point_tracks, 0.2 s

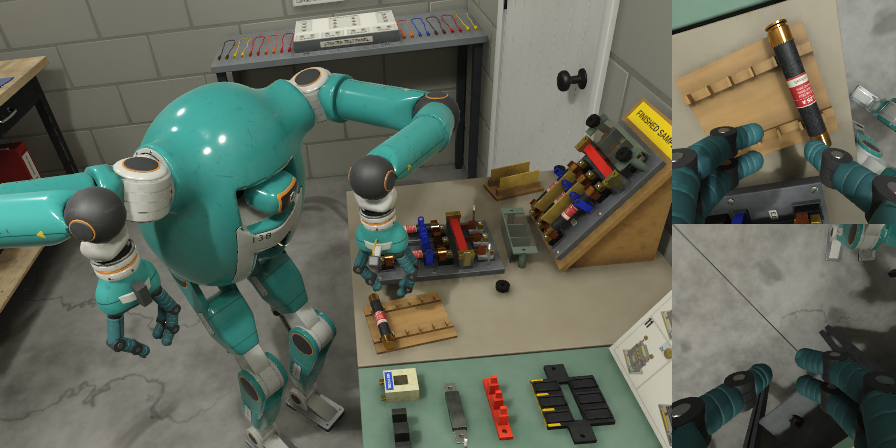R -278 176 830, 10 80 59, 63 -51 59, 17, tips 0 -17 145, 12 16 146, -12 16 147. L 98 111 1009, 18 79 59, -95 -2 31, 30, tips 0 24 145, 12 -23 147, -12 -23 147. Base. Camera 772, -11 -80 -59
0: (124.8, 281.0, 0.760)
1: (140.9, 347.6, 0.820)
2: (160.8, 332.1, 0.841)
3: (0.000, -0.017, 0.145)
4: (0.012, 0.016, 0.146)
5: (-0.012, 0.016, 0.147)
10: (380.0, 232.6, 0.939)
11: (375.1, 282.9, 1.017)
12: (401.6, 284.4, 1.001)
13: (0.000, 0.024, 0.145)
14: (0.012, -0.023, 0.147)
15: (-0.012, -0.023, 0.147)
base: (0.000, 0.000, 0.000)

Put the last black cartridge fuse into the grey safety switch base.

0: (124.8, 281.0, 0.760)
1: (141.0, 347.5, 0.820)
2: (160.8, 332.1, 0.841)
10: (374.0, 248.6, 0.922)
11: (369.3, 301.0, 0.995)
12: (396.8, 296.9, 0.991)
13: (0.000, 0.024, 0.146)
